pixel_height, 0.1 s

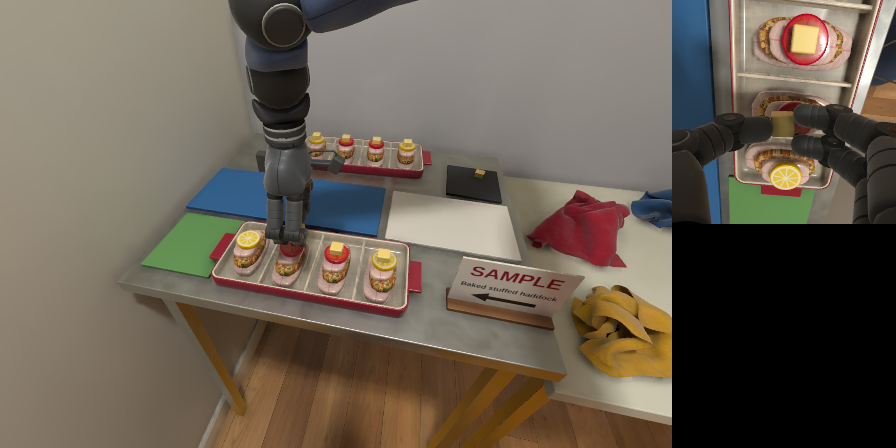R -71 384 417, 1 100 0, -17 0 -99, 16, tips 0 -21 159, 15 17 160, -15 18 160. Base. Head -2 41. Camera 475, 0 66 75, 100 0 0

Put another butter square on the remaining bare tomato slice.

R290238076499501500485t500502499i500498499m500499499 B500500500
